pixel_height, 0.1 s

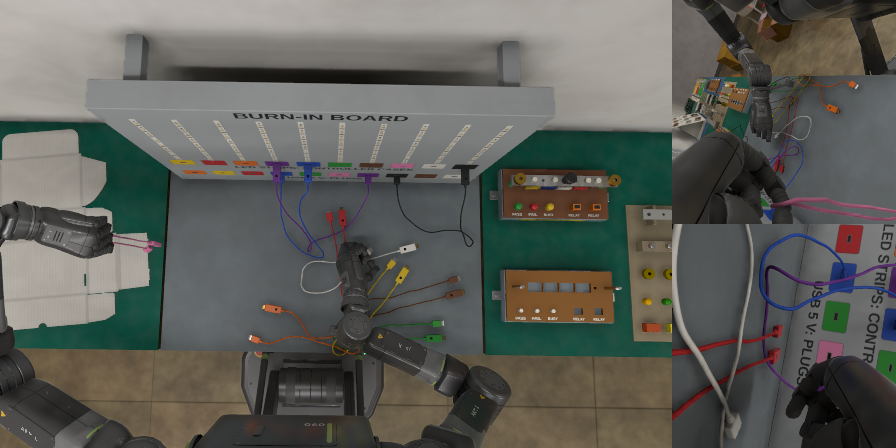R 88 1225 85, 60 59 54, -66 -2 75, 17, tips 17 25 106, 17 69 108, 7 44 74, -10 41 66, -21 39 60. L -443 957 105, 17 94 29, -86 0 51, 0, tips 16 -42 107, 19 -51 108, 7 -45 63, -10 -43 56, -22 -42 51. Base. Camera 1275, 1 99 13, 100 -1 0

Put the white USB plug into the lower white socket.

R368252029499504498500t500499500i500500500m500500500r500500500l500500500 L103232318t504481487i504518486m500500500r500500500l501501501 B500500500
